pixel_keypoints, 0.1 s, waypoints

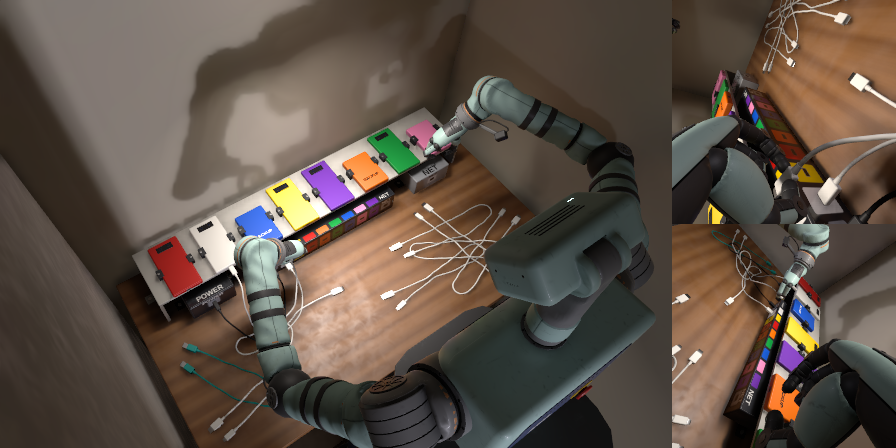R 249 -165 1340, -6 47 88, -94 26 -20, 11, tips 14 22 90, 14 56 91, 5 37 63. L -114 85 1343, -19 30 94, -83 45 -31, 2, tips 14 -29 90, 17 -49 92, 5 -38 52. Base. Camera 2074, 2 -54 -84

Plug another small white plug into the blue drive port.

R612352500605396500597399501t500500500i500500500m500500500 L459530501450552501455547500t501490495i500510494m500501501 B500500500
